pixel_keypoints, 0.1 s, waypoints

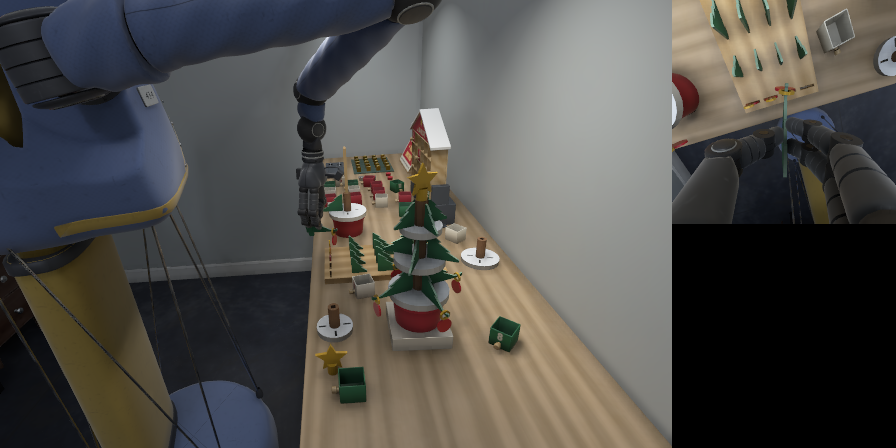R -60 -9 1088, 1 92 39, -32 37 -87, 0, tips 0 -10 176, 15 11 177, -15 11 177. Base. Camera 611, -6 -90 -43

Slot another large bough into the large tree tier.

R480429506483487506479491506t500518491i500485493m500485493 B500500500
